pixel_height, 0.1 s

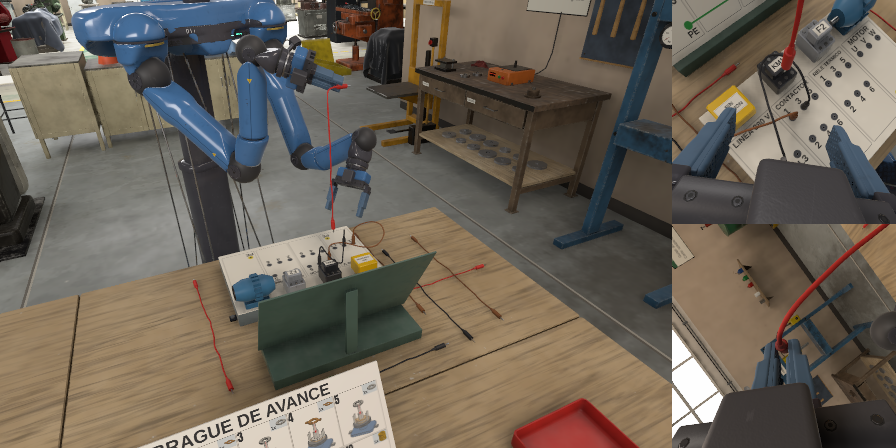R -2 253 1114, 93 36 1, -34 88 33, 11. L 12 630 1136, -29 79 -54, -88 0 48, 94. Base. Camera 846, -1 51 86, 100 2 0

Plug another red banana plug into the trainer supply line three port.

R336082593500500500489 L340212217499500498460 B500500500
